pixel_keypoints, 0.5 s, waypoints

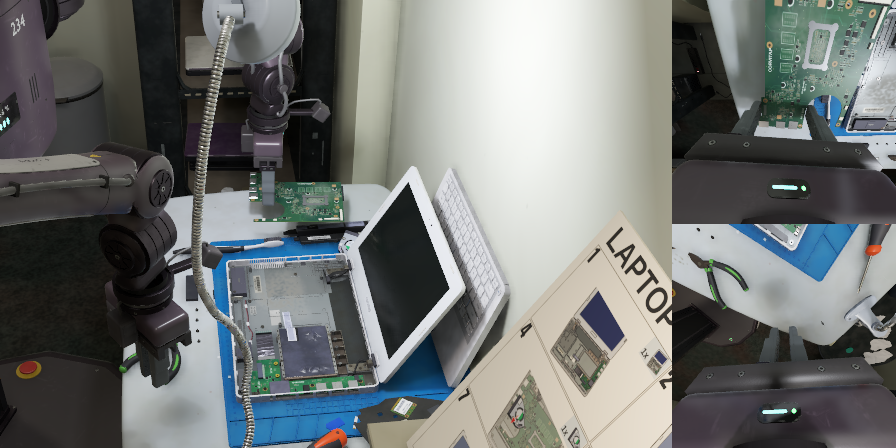R -226 183 1087, -4 81 59, 68 45 -57, 14. L -117 -66 1514, -4 80 60, 5 60 -80, 64. Base. Camera 916, 4 -81 -59

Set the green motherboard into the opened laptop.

R310608500 L445380465433488470458454463 B500500500
